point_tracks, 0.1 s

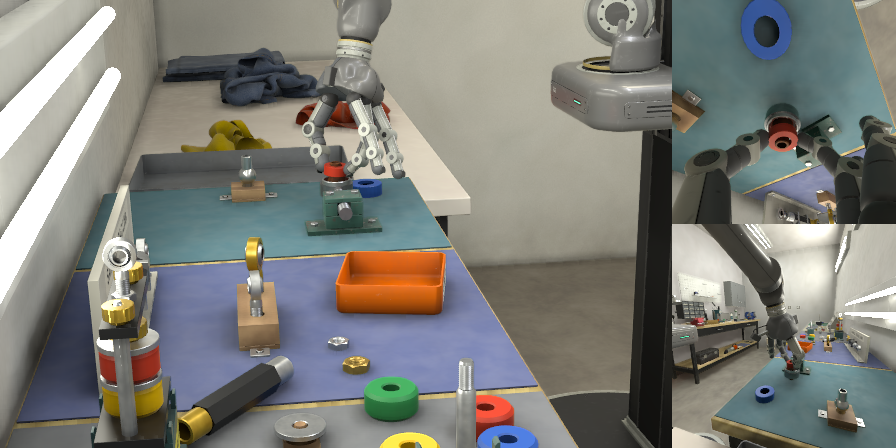R 3 -106 1899, -15 99 2, 79 13 -59, 34, tips 0 -31 175, 30 105 172, 0 26 178, -30 105 171. Camera 1399, -3 -96 -29
0: (347.2, 90.6, 1.897)
1: (324.3, 159.2, 1.915)
2: (349.6, 162.3, 1.884)
3: (0.000, -0.031, 0.175)
4: (0.030, 0.105, 0.172)
5: (0.000, 0.026, 0.178)
6: (-0.030, 0.105, 0.171)

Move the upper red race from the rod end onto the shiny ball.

0: (345.0, 73.4, 1.891)
1: (325.3, 142.7, 1.905)
2: (343.3, 144.8, 1.882)
3: (0.000, -0.003, 0.164)
4: (0.030, 0.100, 0.174)
5: (0.000, -0.015, 0.158)
6: (-0.030, 0.099, 0.174)
